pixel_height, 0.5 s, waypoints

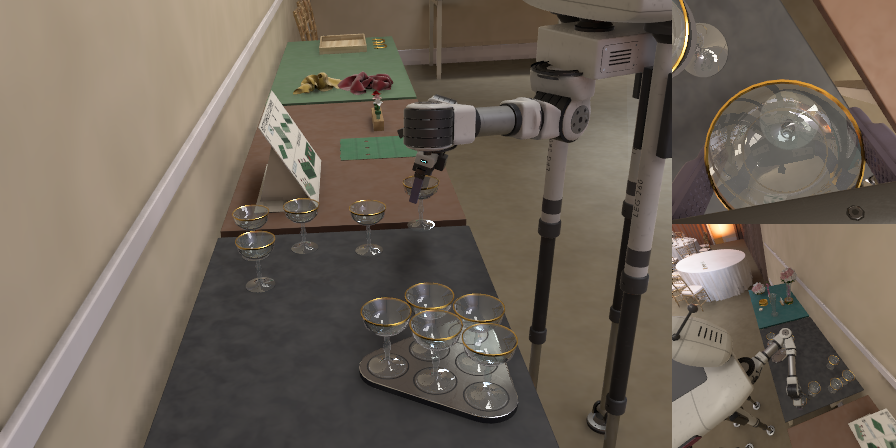R 178 685 1625, -24 97 10, 37 0 93, 93. Base. Camera 826, -2 43 90, 100 6 0

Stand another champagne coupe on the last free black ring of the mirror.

R417140283500468500492 B500500500
